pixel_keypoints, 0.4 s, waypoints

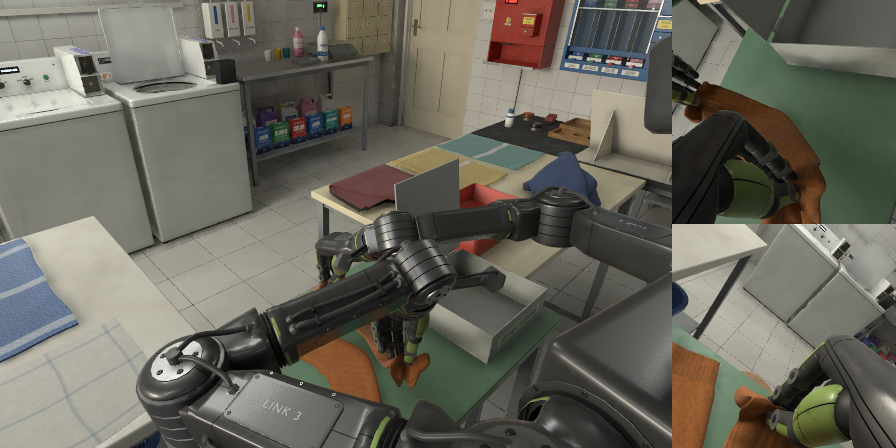R -18 112 894, -17 76 63, -69 -55 47, 0, tips 15 36 125, 21 50 125, 5 50 125, -13 47 121, -27 49 109. L 116 207 714, 2 94 33, 10 33 -94, 0, tips 14 -39 126, 18 -52 126, 4 -51 126, -12 -47 122, -27 -49 110. Base. Camera 1468, 0 -87 -49

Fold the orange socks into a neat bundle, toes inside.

R478547492474617490466605493t502525490i498486494m500495497r500500500l500500500 L547632488547735490545723491t504475489i501515494m501507497r500500500l499499500 B500501500
